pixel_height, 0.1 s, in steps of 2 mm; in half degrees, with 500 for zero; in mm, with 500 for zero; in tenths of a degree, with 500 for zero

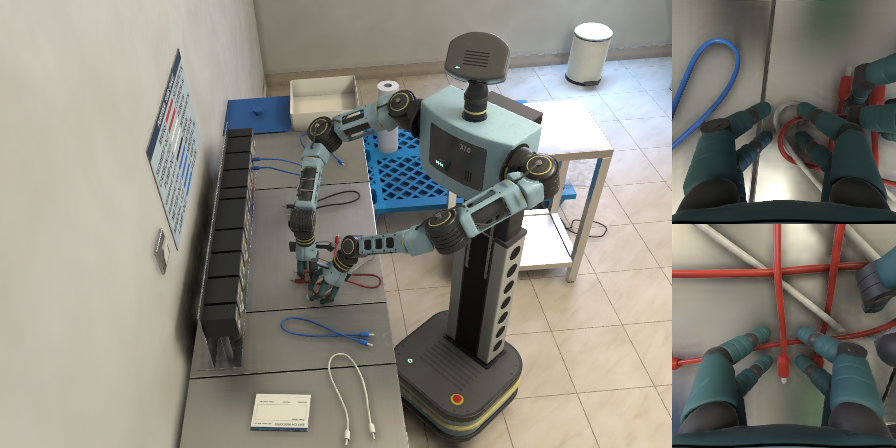R -166 1441 1391, 0 100 0, -11 0 -99, 25, tips 19 -21 131, 19 20 131, -19 21 131, -19 -21 131. L -137 1430 1282, -57 82 -7, -12 0 99, 26, tips 19 21 131, 19 -21 131, -19 -21 131, -19 21 131. Base. Camera 2325, -4 67 75, 100 6 0

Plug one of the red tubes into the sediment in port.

R308271441500500500492t500505500i500496500m500495500r500505500 L316293446500500500491t500495500i500505500m500505500r500495500 B500500500
